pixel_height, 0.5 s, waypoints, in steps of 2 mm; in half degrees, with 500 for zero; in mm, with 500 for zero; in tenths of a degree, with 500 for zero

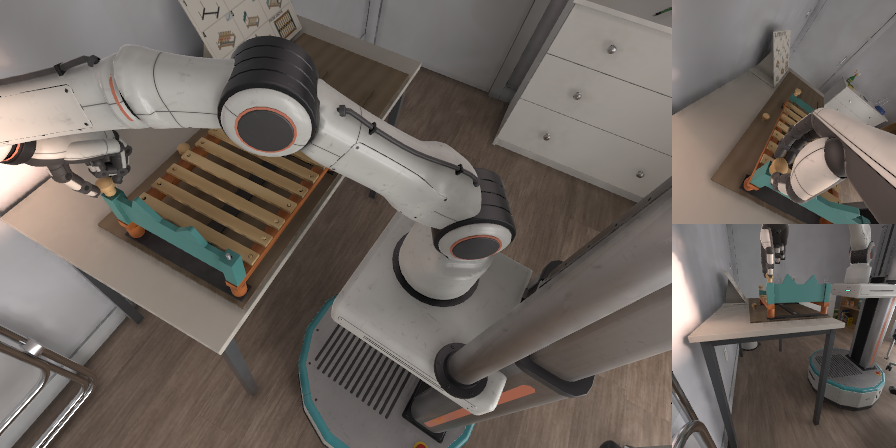R -406 627 476, -1 100 0, 50 0 86, 24, tips 21 43 177, 33 88 177, 9 89 178, -14 58 81, -31 59 74. Base. Camera 1617, 7 84 54, 100 -8 0

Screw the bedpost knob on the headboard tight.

R101178496500492499507t500496500i500503500m500504500r500500502l500500502 B500500500
